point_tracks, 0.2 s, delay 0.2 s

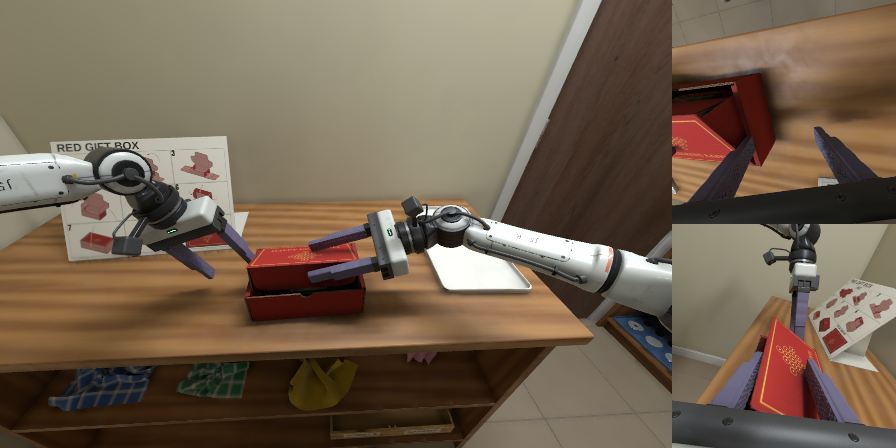R -40 71 489, -95 26 15, -7 -68 73, 65. L -226 89 531, 29 63 72, -95 29 12, 90. Base. Camera 450, 0 -82 -57
0: (374.4, 244.0, 0.470)
1: (314.9, 277.2, 0.458)
2: (314.5, 242.9, 0.520)
10: (189.1, 230.5, 0.444)
11: (206.2, 271.4, 0.538)
12: (252.5, 257.6, 0.524)
base: (0.000, 0.000, 0.000)

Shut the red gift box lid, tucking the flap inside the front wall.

0: (376.0, 252.1, 0.461)
1: (315.2, 290.9, 0.438)
2: (314.8, 248.9, 0.518)
10: (191.6, 234.1, 0.449)
11: (206.3, 274.3, 0.542)
12: (252.8, 261.5, 0.530)
